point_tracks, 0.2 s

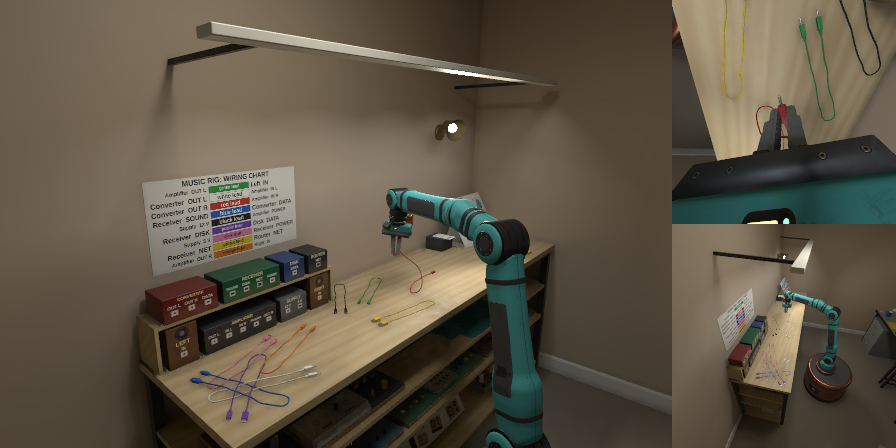R 244 112 1736, -2 95 32, -91 -15 38, 10. Camera 733, -1 -97 -24
0: (396.4, 222.6, 1.698)
1: (398.1, 251.0, 1.731)
2: (391.1, 249.7, 1.742)

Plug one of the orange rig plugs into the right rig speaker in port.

0: (387.2, 241.0, 1.676)
1: (389.0, 270.0, 1.701)
2: (384.1, 269.3, 1.709)
